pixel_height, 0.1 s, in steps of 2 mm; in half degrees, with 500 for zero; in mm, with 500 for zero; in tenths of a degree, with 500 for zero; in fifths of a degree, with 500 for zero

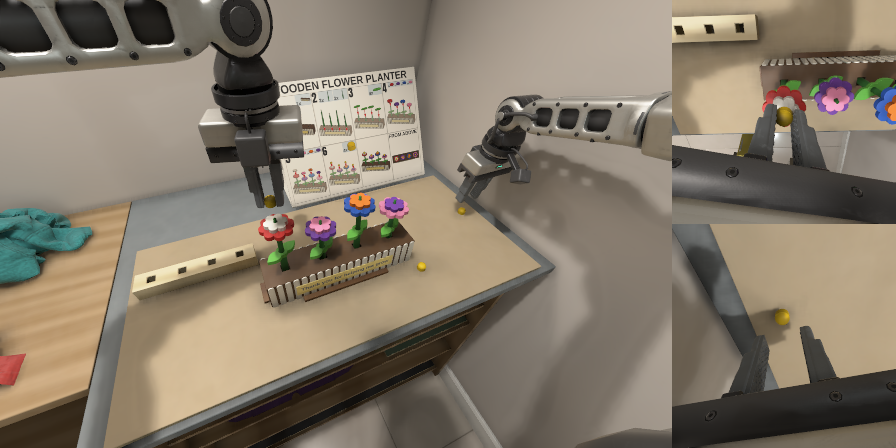R 322 398 515, -6 99 14, -93 0 -38, 34. L -97 241 307, 0 100 0, 99 0 13, 17. Base. Head -13 44. Camera 1285, 0 69 72, 100 0 0

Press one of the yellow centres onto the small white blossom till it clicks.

R467194443500500500500 L269196522500500500483 B500500500 E500500
